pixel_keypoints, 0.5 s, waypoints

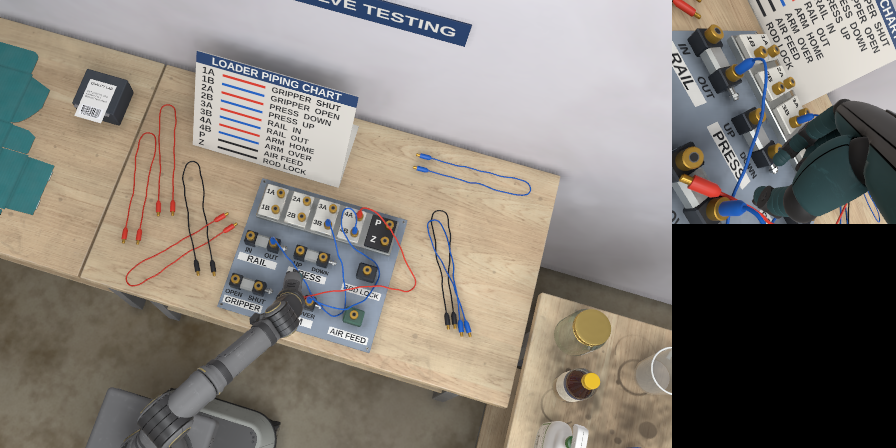R -93 160 1850, 16 30 94, 6 -95 29, 13, tips 12 22 104, 13 57 106, 5 37 62. Base. Camera 1957, 2 -29 -96

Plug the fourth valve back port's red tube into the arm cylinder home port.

R451596541463615541460600539t500500500i500500500m500500500 B500500500
